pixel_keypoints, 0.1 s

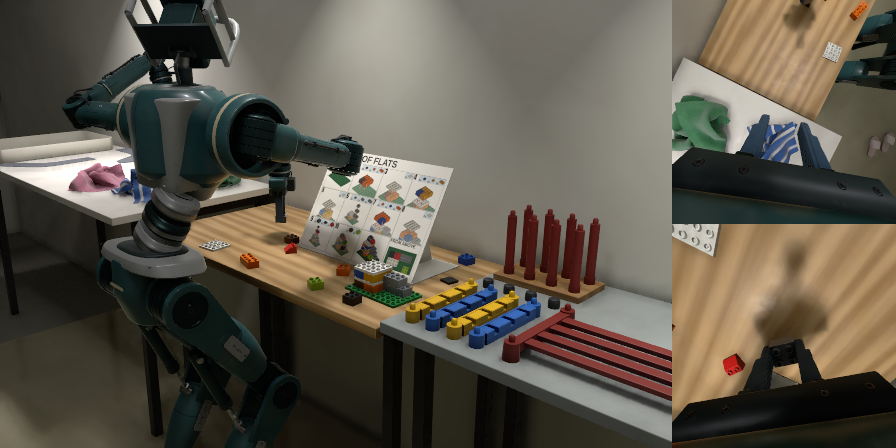R -162 -24 1932, 1 96 28, 5 -28 96, 30. L -506 -324 2084, 30 95 9, -54 24 -81, 40. Base. Camera 584, -1 -96 -28

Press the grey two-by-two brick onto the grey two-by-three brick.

R446424473446487480448484465 L328291500333347500347344500 B500500500
